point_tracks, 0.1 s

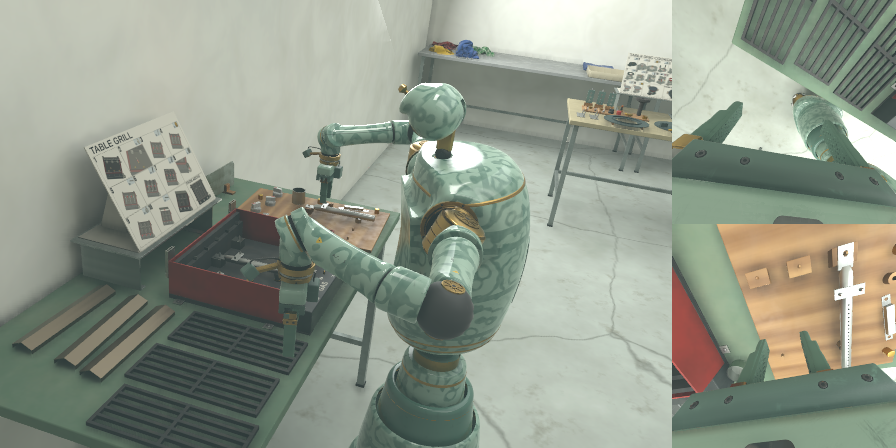R -35 -91 2076, -11 91 41, 27 -37 89, 44. L -85 204 1184, -9 90 42, 2 -42 91, 110. Base. Camera 925, 10 -90 -42
0: (328.1, 161.8, 2.028)
1: (321.7, 199.0, 2.048)
2: (327.1, 192.7, 2.105)
10: (294.3, 275.4, 1.134)
11: (293.1, 311.4, 1.243)
12: (287.4, 350.6, 1.125)
base: (0.000, 0.000, 0.000)

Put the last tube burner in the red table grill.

0: (335.3, 161.0, 2.077)
1: (329.1, 197.3, 2.098)
2: (334.3, 191.1, 2.155)
10: (294.3, 275.3, 1.134)
11: (293.0, 311.4, 1.243)
12: (287.4, 350.6, 1.125)
